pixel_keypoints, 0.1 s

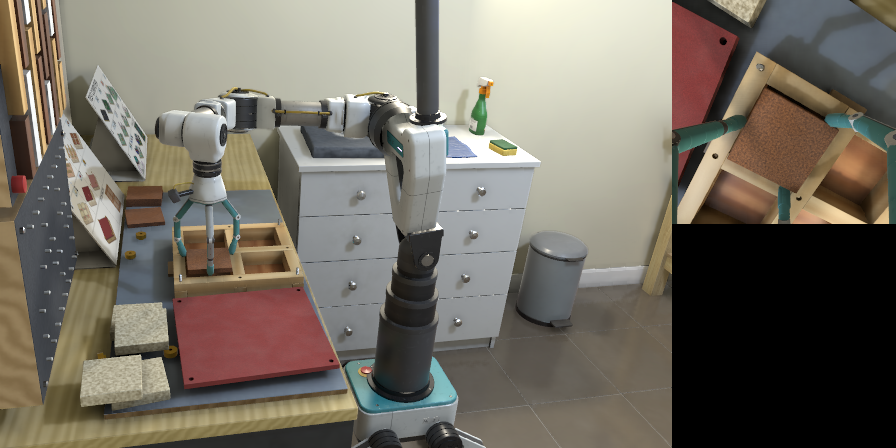R -286 75 1454, -7 90 43, -24 -43 87, 105, tips 0 -56 200, 52 31 200, -52 30 199. Base. Camera 784, 7 -90 -43

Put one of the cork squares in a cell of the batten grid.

R372481501374571505371536497t500501500i497499500m503499500 B500500500
